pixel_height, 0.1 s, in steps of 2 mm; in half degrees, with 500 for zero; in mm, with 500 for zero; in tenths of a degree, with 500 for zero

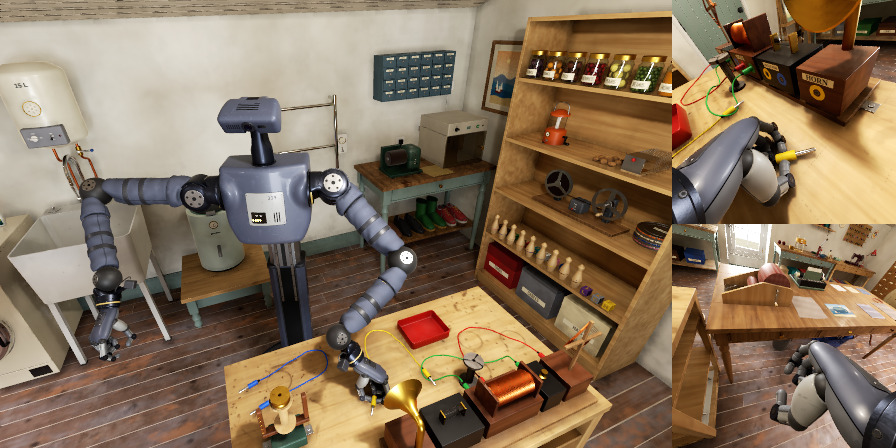R -646 797 669, 35 93 -9, -24 0 -97, 14, tips 17 26 106, 18 67 108, 6 44 74, -10 40 66, -21 39 60. L 75 954 596, -3 93 -36, -100 -1 7, 1, tips 18 -34 105, 22 -57 107, 7 -44 70, -9 -40 62, -21 -39 56. Base. Camera 1798, -2 50 86, 100 4 0

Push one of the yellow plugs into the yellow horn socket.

R124352501500500500501t500500500i500501499m500500500r500500501l500500500 L374402421500500500499t501486494i500514493m500500497r500500497l500499499 B500500500
